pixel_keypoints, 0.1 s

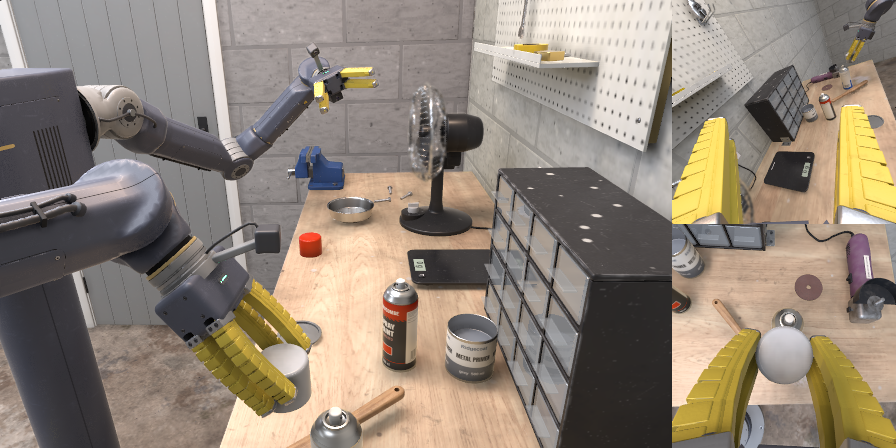R -53 165 522, 63 74 22, -14 39 -91, 54. L 31 -312 1133, 37 41 -83, -87 48 -14, 110. Camera 553, -3 -92 -39

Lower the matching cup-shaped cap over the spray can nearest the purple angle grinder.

R374612488457704474444759500 L494289500
